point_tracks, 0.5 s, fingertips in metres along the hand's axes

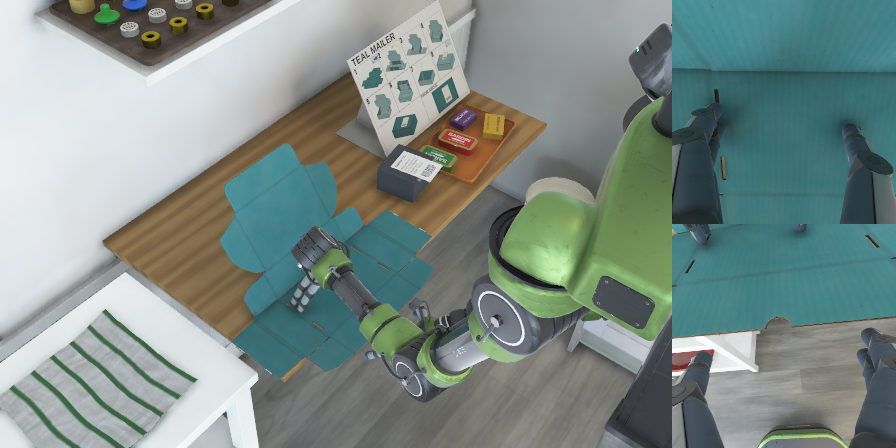R 128 246 1691, -62 8 78, 65 -52 56, 126, tips 0 -87 138, 12 86 139, -12 86 139. L -34 146 1714, -19 57 80, 71 -48 51, 126, tips 0 75 145, 12 -74 147, -12 -74 147. Base. Camera 2221, 0 -70 -71
0: (428.7, 332.8, 1.596)
1: (371.3, 350.5, 1.650)
2: (410.0, 311.9, 1.731)
3 thumb: (0.000, -0.087, 0.138)
4 index: (0.012, 0.086, 0.139)
5 middle: (-0.012, 0.086, 0.139)
10: (329.8, 258.4, 1.619)
11: (342.7, 270.1, 1.752)
12: (297.0, 303.0, 1.677)
13 thumb: (0.000, 0.075, 0.145)
14 index: (0.012, -0.074, 0.147)
15 middle: (-0.012, -0.074, 0.147)
base: (0.000, 0.000, 0.000)

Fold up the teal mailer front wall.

0: (424.0, 316.0, 1.570)
1: (365.4, 332.9, 1.624)
2: (406.7, 297.2, 1.706)
4 index: (0.012, 0.086, 0.140)
10: (330.0, 262.0, 1.626)
11: (342.8, 273.4, 1.759)
12: (297.4, 306.3, 1.684)
